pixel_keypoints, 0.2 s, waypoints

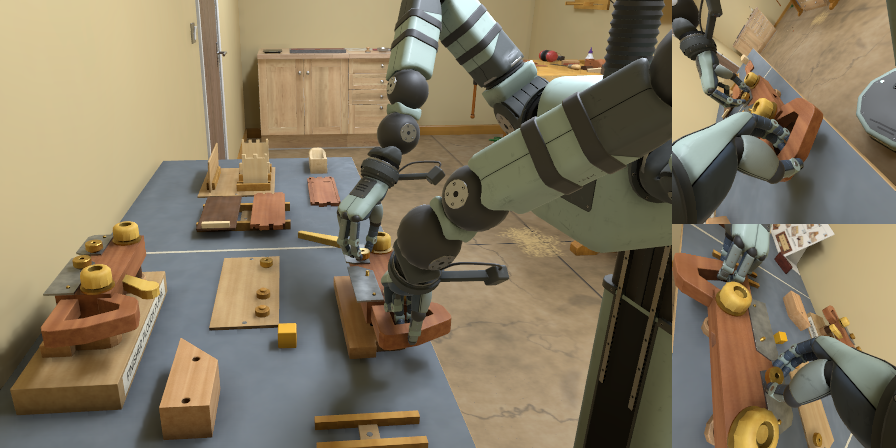R 42 43 948, 0 93 37, -72 26 -64, 17, tips 12 24 104, 20 54 105, 5 53 105, -9 35 47. L 99 142 779, 0 93 36, 15 36 -92, 18, tips 13 -24 104, 20 -56 105, 5 -53 105, -8 -36 47. Base. Camera 1357, 0 -93 -37

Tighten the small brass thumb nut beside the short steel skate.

R525433499529535490517538507t503516495i498492497m500494497r500500500 L576534500574662509569648491t501477492i499510497m500510495r500500500 B500500500
